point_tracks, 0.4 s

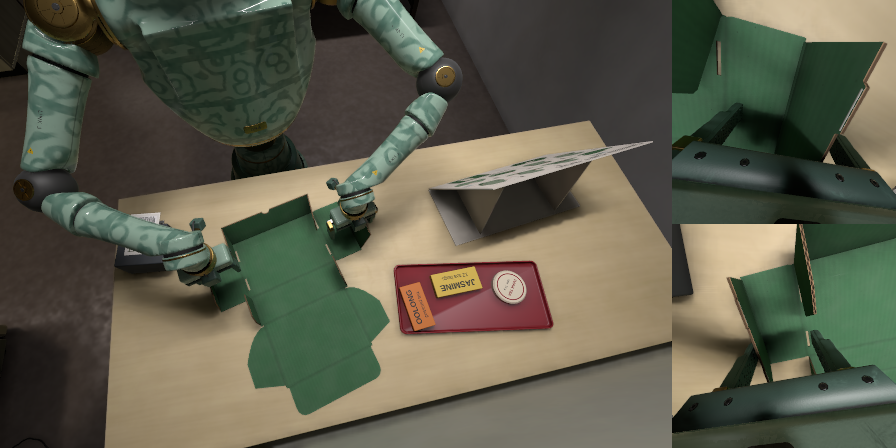R -287 126 789, 0 37 93, 90 -40 16, 72. L 43 8 904, -1 38 92, 91 -39 17, 110. Base. Camera 853, 2 -38 -92
0: (201.1, 260.9, 0.677)
1: (202.2, 281.1, 0.782)
2: (237.7, 265.5, 0.796)
10: (352.2, 208.0, 0.793)
11: (369.9, 217.1, 0.915)
12: (329.3, 234.7, 0.893)
base: (0.000, 0.000, 0.000)

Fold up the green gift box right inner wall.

0: (191.7, 270.5, 0.696)
1: (200.1, 286.3, 0.802)
2: (221.5, 277.1, 0.812)
10: (354.1, 204.8, 0.776)
11: (361.9, 218.5, 0.894)
12: (338.9, 228.3, 0.881)
